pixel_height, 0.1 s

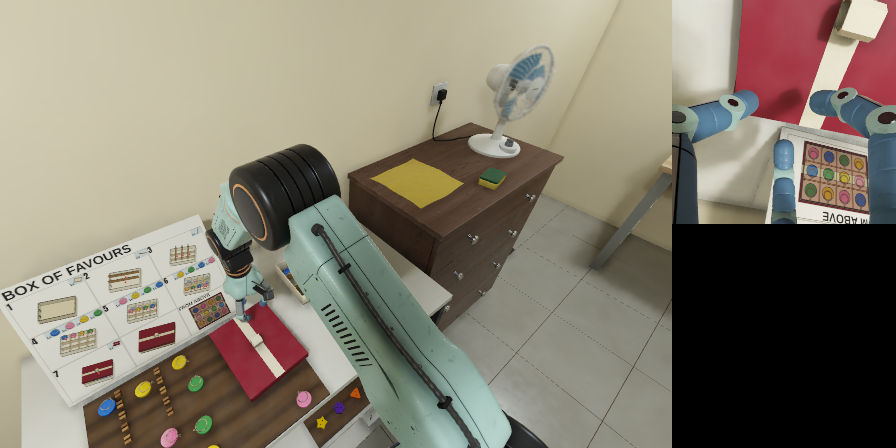R -227 707 485, 0 100 0, -91 1 -42, 45, tips 0 -30 147, 26 15 146, -26 15 146. Base. Camera 779, 0 65 76, 100 0 0

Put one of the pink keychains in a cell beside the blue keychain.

R233327073499533500501t500500500i500500500m500500500 B500500500
